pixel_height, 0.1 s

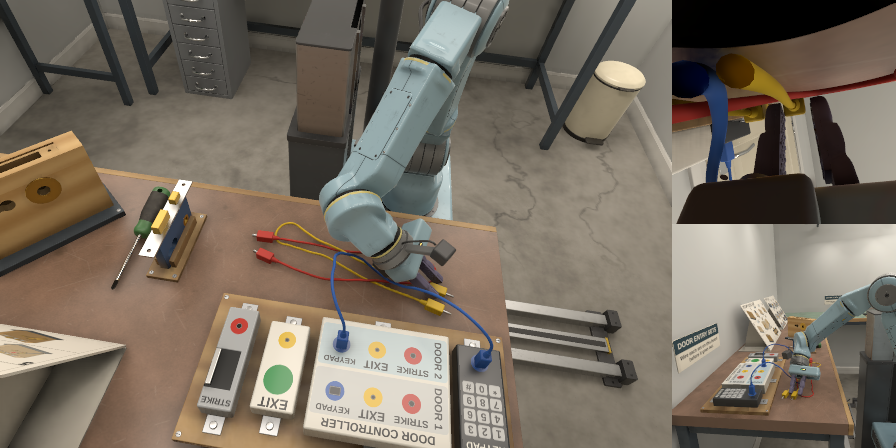R 187 580 343, 71 64 -30, 38 0 92, 20. Base. Camera 598, 5 78 63, 100 -6 0

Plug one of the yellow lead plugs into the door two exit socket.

R432291014 B500500500
